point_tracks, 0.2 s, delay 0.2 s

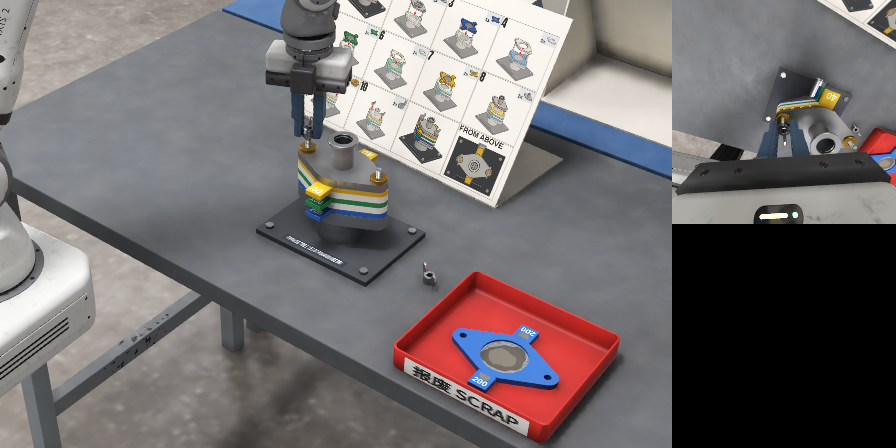R -39 -136 1569, -2 81 59, 98 14 -16, 16. Base. Camera 978, 2 -81 -59
0: (308.3, 49.9, 1.498)
1: (295.3, 124.9, 1.572)
2: (320.0, 128.2, 1.566)
base: (0.000, 0.000, 0.000)

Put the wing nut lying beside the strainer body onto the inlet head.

0: (308.5, 55.6, 1.504)
1: (300.8, 130.8, 1.576)
2: (314.6, 132.7, 1.573)
